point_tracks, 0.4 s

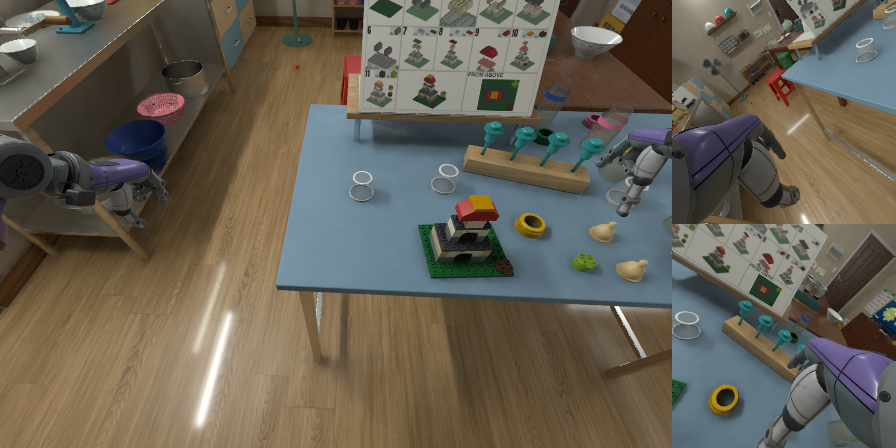R 480 -69 519, -1 61 79, 23 -77 60, 72, tips 15 -12 123, 15 106 124, 6 44 74, -10 40 66. L -340 -25 553, 0 61 79, -26 76 -59, 27, tips 14 -18 124, 15 -76 125, 7 -43 74, -10 -41 66. Base. Head 0 52. Camera 1279, 0 -62 -79
0: (674.5, 122.4, 0.424)
1: (620.9, 202.5, 0.492)
2: (603.8, 165.9, 0.547)
3: (0.015, -0.012, 0.123)
4: (0.015, 0.106, 0.124)
5: (0.006, 0.044, 0.074)
6: (-0.010, 0.040, 0.066)
10: (112.6, 158.6, 0.458)
11: (142.9, 219.1, 0.539)
12: (158.7, 200.5, 0.567)
13: (0.014, -0.018, 0.124)
14: (0.015, -0.076, 0.125)
15: (0.007, -0.043, 0.074)
16: (-0.010, -0.041, 0.066)
base: (0.000, 0.000, 0.000)
head: (-0.001, 0.906)

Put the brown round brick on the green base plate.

0: (674.5, 122.5, 0.424)
1: (620.9, 202.5, 0.492)
2: (603.8, 166.0, 0.547)
4: (0.015, 0.105, 0.124)
6: (-0.010, 0.040, 0.065)
10: (112.9, 158.8, 0.458)
11: (143.1, 219.3, 0.539)
12: (158.9, 200.6, 0.567)
13: (0.014, -0.017, 0.124)
16: (-0.010, -0.041, 0.065)
base: (0.008, -0.062, 0.036)
